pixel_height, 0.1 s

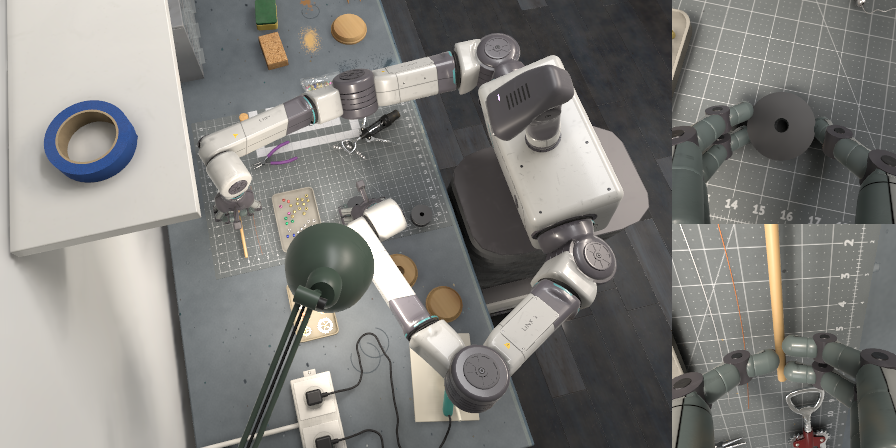R -249 1188 452, -10 99 -3, -97 -11 -23, 2, tips 0 -12 129, 12 7 130, -12 7 130. L 67 1199 484, -21 86 48, 92 1 38, 49, tips 0 32 145, 12 -33 147, -12 -34 146. Camera 1222, 1 94 34, 100 -1 0

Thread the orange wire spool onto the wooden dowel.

R237215034500500500498t500503498i500498499m500498499 L358206020500500499485t500490498i500514498m500509499
